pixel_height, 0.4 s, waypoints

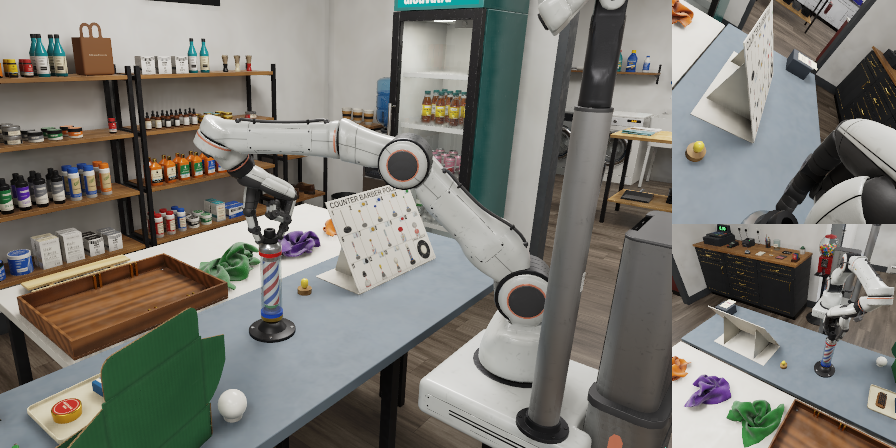R -159 442 1241, -1 100 1, 83 0 55, 20, tips 23 38 177, 22 94 177, 9 64 89, -14 61 79, -31 59 72. Base. Camera 714, 0 32 95, 100 -1 0

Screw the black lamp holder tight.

R270233272500452500505t499497500i500503500m500500500r501500500l499500500 B500500500
